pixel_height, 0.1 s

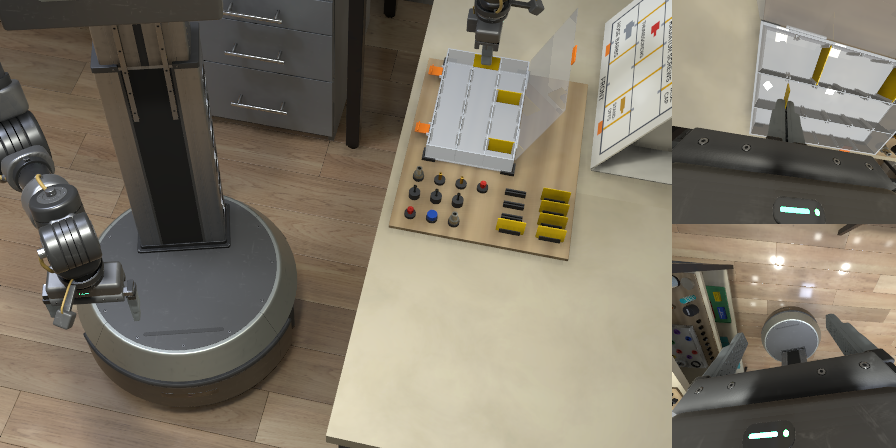R -376 1398 795, 0 100 0, -100 0 -8, 110. L 315 1465 1435, 5 100 -1, -22 0 -97, 1. Base. Camera 1554, 0 82 57, 100 -1 0

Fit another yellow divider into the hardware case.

R097314156 L486058084500500500499 B500500500
